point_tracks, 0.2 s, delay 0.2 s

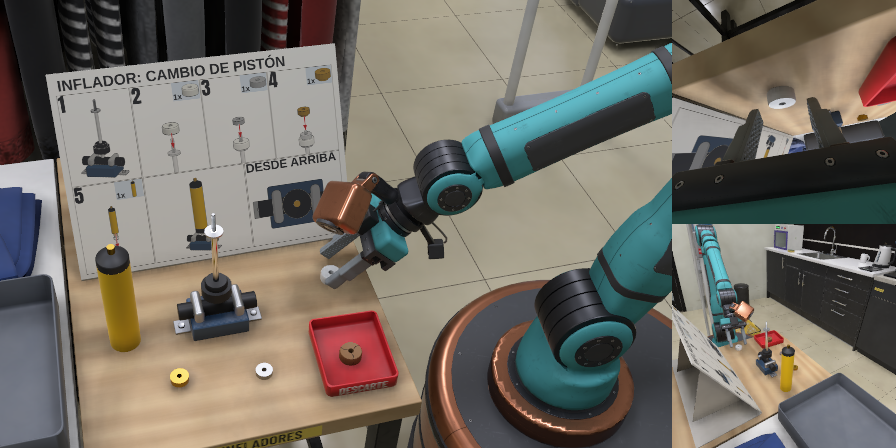R -5 62 1296, -72 57 40, 14 68 -71, 52. Camera 1742, 6 -73 -69
0: (391.4, 218.6, 1.248)
1: (328.2, 247.1, 1.322)
2: (335.0, 281.8, 1.270)

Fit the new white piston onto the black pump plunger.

0: (390.6, 224.7, 1.257)
1: (327.9, 252.6, 1.330)
2: (334.6, 287.4, 1.279)
